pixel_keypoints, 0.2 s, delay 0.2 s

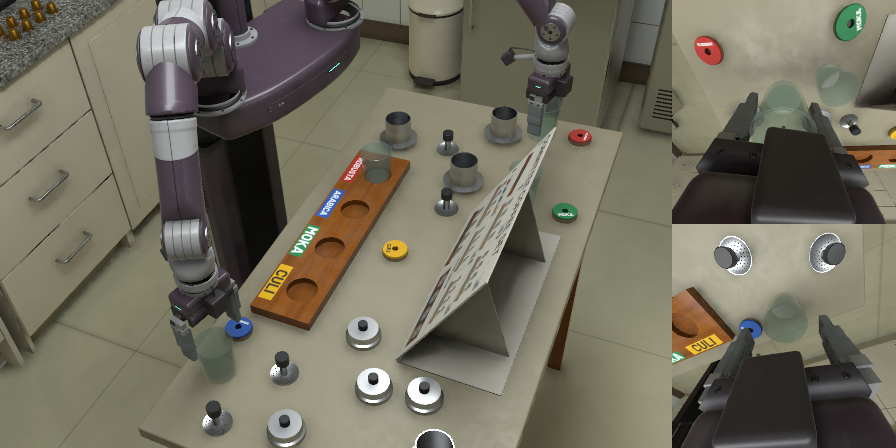R -212 185 1348, 7 73 67, -63 56 -54, 94. L 440 -221 1675, 8 74 67, -63 56 -54, 71. Base. Camera 1137, -7 -74 -67

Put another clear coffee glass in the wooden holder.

R363588500399629500352692500 L670279483656367486675340482 B500500500
